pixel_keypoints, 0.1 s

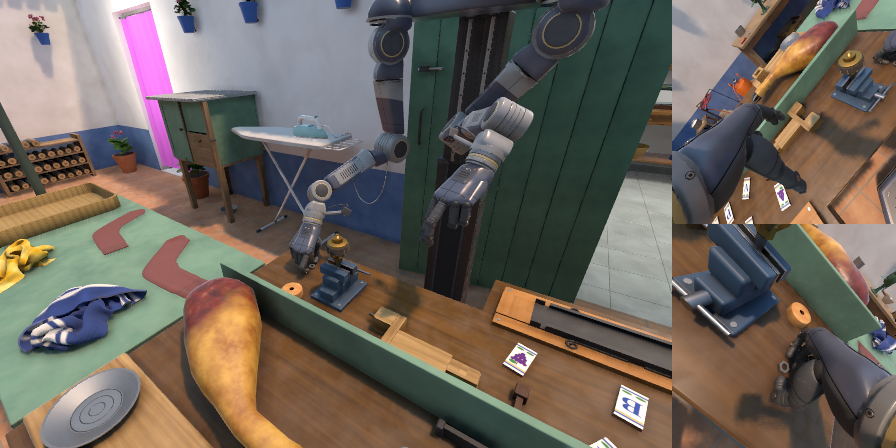R -76 137 948, 4 89 46, -41 44 -80, 19, tips 17 24 107, 17 72 107, 6 44 72, -10 41 62, -22 40 56. L 231 12 648, 4 88 47, 84 -29 47, 96, tips 15 12 123, 24 -105 124, 6 -106 125, -10 -40 66, -21 -39 59. Base. Camera 555, -4 -88 -46

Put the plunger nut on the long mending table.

R471514498476560494472568502t500507498i501494499m500499499r500500501l501500501 L616425500t500500500i500500500m500500500r500500500l500500500 B500500500
